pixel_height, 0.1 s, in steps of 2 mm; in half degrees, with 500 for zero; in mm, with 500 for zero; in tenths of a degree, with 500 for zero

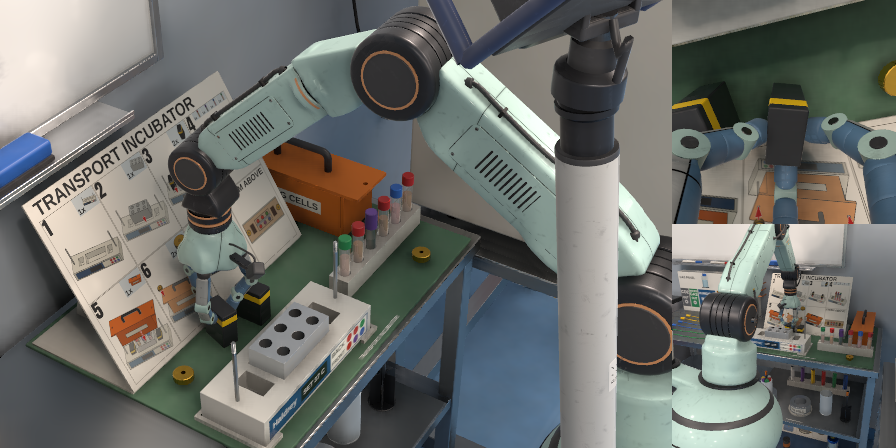R -171 1041 1189, 0 100 0, -96 0 -27, 24, tips 0 -19 146, 18 11 146, -16 11 145. Base. Camera 1884, 0 60 80, 100 0 0

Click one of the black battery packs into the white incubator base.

R216301425500500500485t500530482i465479472m532479474 B500500500
